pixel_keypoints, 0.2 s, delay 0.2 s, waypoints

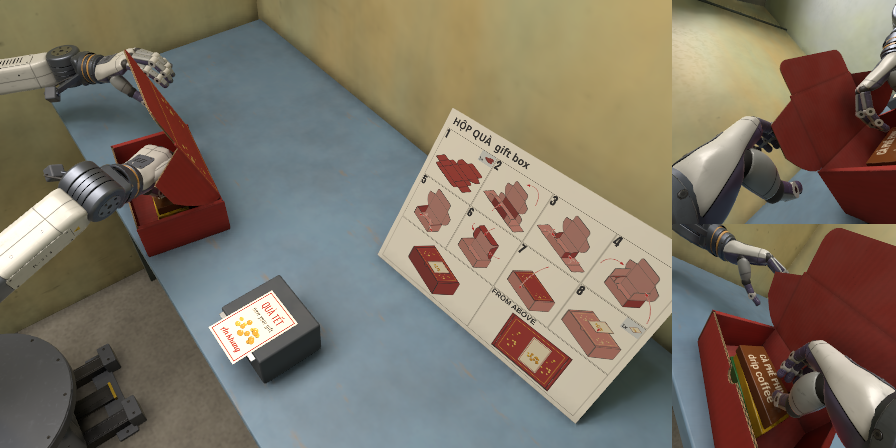R -325 -77 1028, 13 36 93, 31 -90 31, 19, tips 14 30 124, 21 64 125, 4 65 125, -12 65 122, -28 67 109. L -369 -273 1120, 82 52 24, -50 45 74, 60, tips 15 -9 125, 20 -84 125, 4 -84 125, -12 -85 122, -27 -87 109. Camera 1604, -1 -65 -76

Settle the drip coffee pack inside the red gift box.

R303405510325469506337428512t500480502i500500501m499500500l500500500 L259265467308337471319298465t500500500i501500500m500498500r500500500l500500500
